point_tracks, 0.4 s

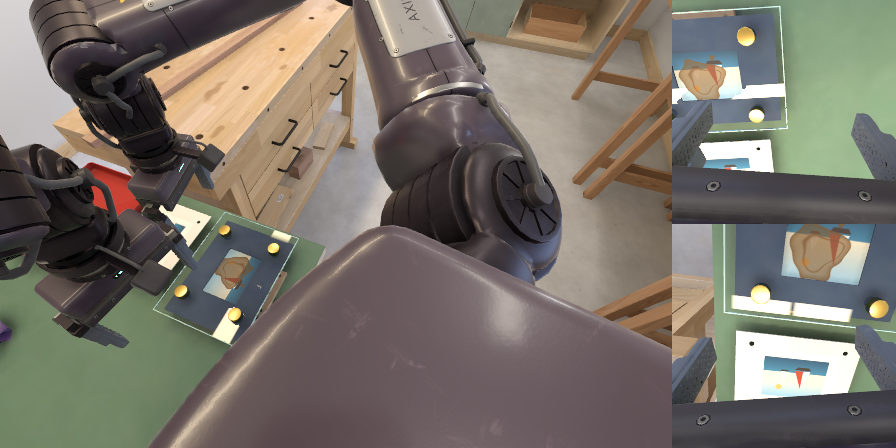R -246 -25 541, -1 55 83, -17 82 -54, 110. L -236 96 412, 0 55 83, -51 72 -48, 110. Base. Head -60 56. Camera 593, 0 -55 -83
0: (159.8, 157.5, 0.441)
1: (206.6, 179.9, 0.576)
2: (174.8, 240.5, 0.506)
10: (96.4, 252.7, 0.312)
11: (111.9, 341.1, 0.381)
12: (190.2, 258.1, 0.443)
base: (0.000, 0.000, 0.000)
head: (-1.040, 0.983)

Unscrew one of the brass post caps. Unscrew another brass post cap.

0: (159.5, 157.8, 0.440)
1: (206.5, 180.1, 0.576)
2: (174.7, 240.8, 0.505)
10: (96.0, 253.5, 0.312)
11: (111.7, 341.7, 0.380)
12: (190.0, 258.5, 0.443)
base: (0.012, 0.000, -0.069)
